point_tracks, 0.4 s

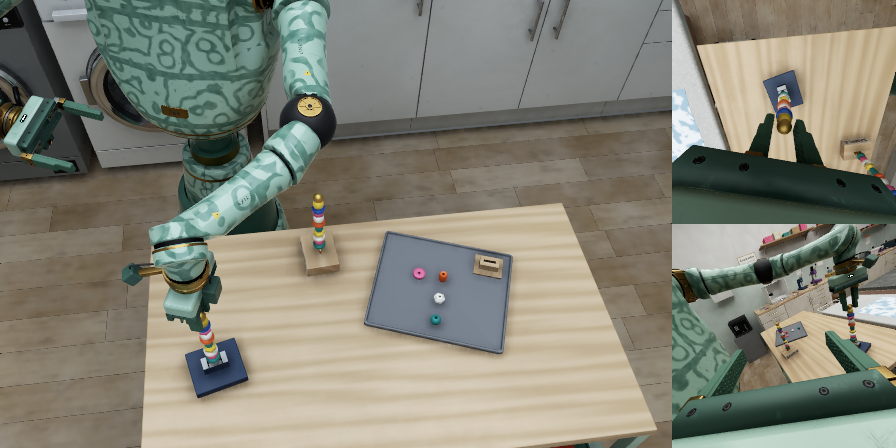R -465 -154 1225, 96 25 -9, -26 85 -47, 110. L -229 154 1124, -2 60 80, 19 -78 59, 28. Base. Camera 1204, 0 -60 -80
0: (20.7, 123.8, 1.236)
1: (96.3, 111.9, 1.255)
2: (65.1, 167.7, 1.195)
10: (187.6, 276.3, 1.029)
11: (202.9, 302.4, 1.139)
12: (194.1, 327.1, 1.110)
base: (0.000, 0.000, 0.000)

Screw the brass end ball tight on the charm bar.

0: (20.8, 123.7, 1.236)
1: (96.3, 111.8, 1.255)
2: (65.2, 167.7, 1.195)
10: (187.4, 276.3, 1.029)
11: (202.2, 304.0, 1.138)
12: (194.6, 325.6, 1.113)
